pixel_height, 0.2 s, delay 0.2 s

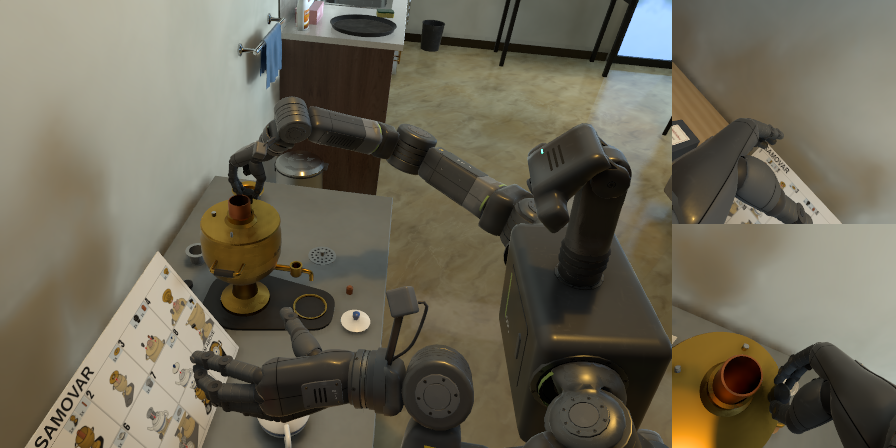R -163 633 956, 0 100 -1, -92 1 39, 20, tips 15 30 124, 24 63 126, 6 65 125, -10 43 56, -22 42 51. L -77 456 383, -64 24 73, 75 1 66, 96, tips 15 12 123, 21 -106 124, 4 -106 125, -13 -107 122, -28 -104 102. Base. Camera 921, 4 60 80, 100 -6 0

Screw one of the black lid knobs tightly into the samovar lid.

R247191287500612499485t503521493i499489496m500489496r500500499l501499501 L245337465500500500500 B500500500
